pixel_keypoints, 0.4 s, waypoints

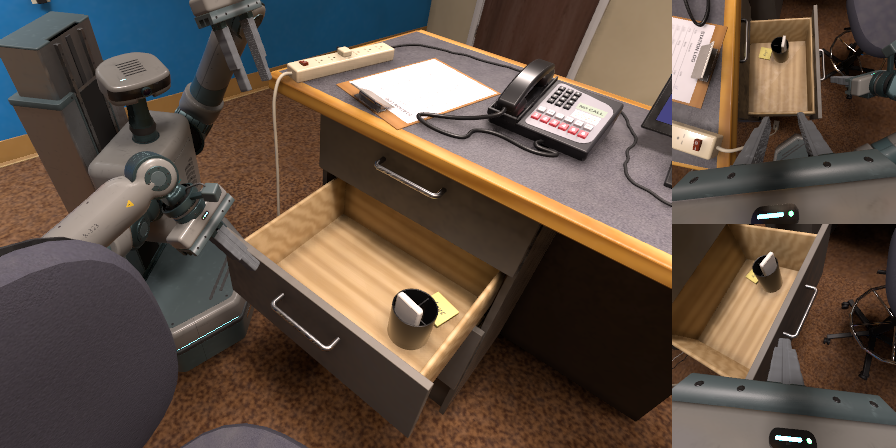R -170 79 865, 51 62 60, -39 79 -48, 0. L -163 -291 874, 28 83 49, -56 56 -62, 50. Camera 908, 5 -72 -69

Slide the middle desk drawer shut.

R385538580423581575419592576 L395190500
